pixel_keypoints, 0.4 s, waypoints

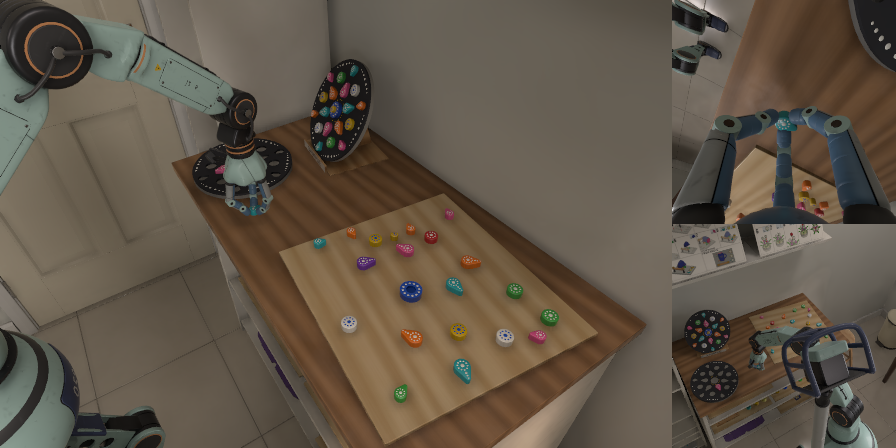R -190 -38 1059, 5 76 65, 84 -39 39, 15, tips 0 -15 146, 13 7 145, -13 8 146. Base. Camera 721, -5 -75 -66

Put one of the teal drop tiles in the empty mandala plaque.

R379377571385442570393438564t500518490i478488485m522486485
